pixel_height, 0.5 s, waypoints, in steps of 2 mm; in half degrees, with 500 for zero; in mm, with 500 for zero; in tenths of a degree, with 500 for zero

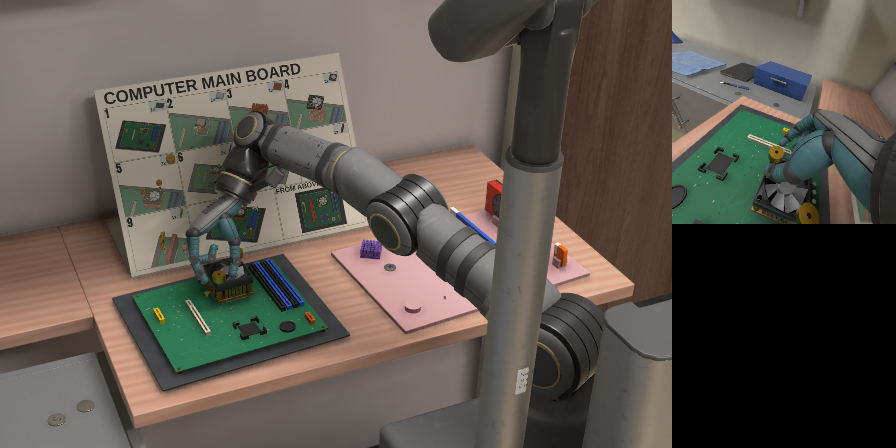R -164 890 1306, 19 86 -47, -93 1 -37, 19, tips 13 17 104, 12 61 106, 6 37 62. Base. Camera 1831, 1 52 85, 100 -1 0

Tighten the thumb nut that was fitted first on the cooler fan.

R216272471500500500487t500508500i501488500m500500500 B500500500
